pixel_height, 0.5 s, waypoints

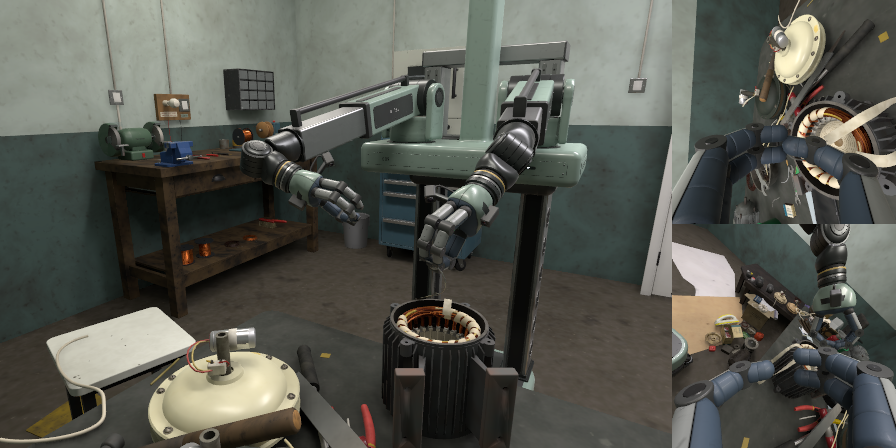R 43 197 775, 84 40 -37, -6 -60 -80, 18, tips 0 -18 129, 12 17 131, -12 17 131. L 135 224 590, -62 59 -52, 29 79 54, 0, tips 0 7 129, 12 -5 130, -12 -4 130. Camera 455, 0 26 96, 100 1 0

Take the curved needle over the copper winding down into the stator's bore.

R359215258500500500499t500500500i500500500m500500500 L436286217533455483500t500498499i500502499m500502499
